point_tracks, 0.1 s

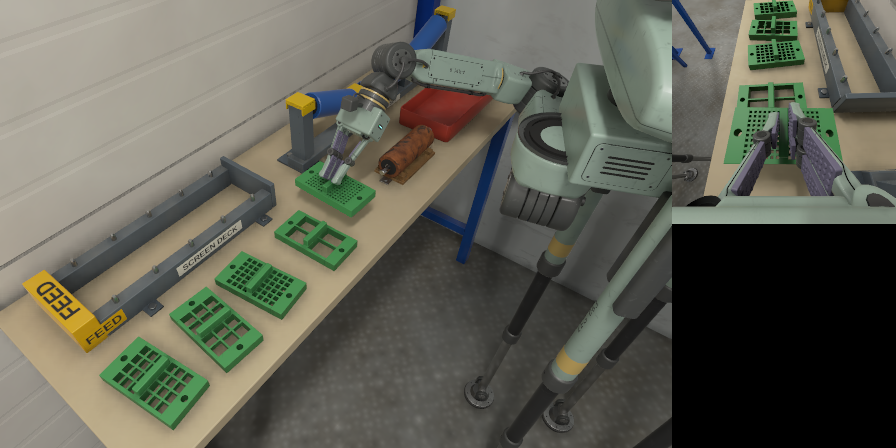R -3 -100 910, -47 88 9, -77 -46 45, 11. Base. Camera 682, 1 -71 -71
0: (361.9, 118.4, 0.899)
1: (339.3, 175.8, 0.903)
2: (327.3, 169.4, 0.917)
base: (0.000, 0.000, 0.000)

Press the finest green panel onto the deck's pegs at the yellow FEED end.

0: (341.1, 114.3, 0.867)
1: (315.4, 172.6, 0.873)
2: (307.6, 168.4, 0.882)
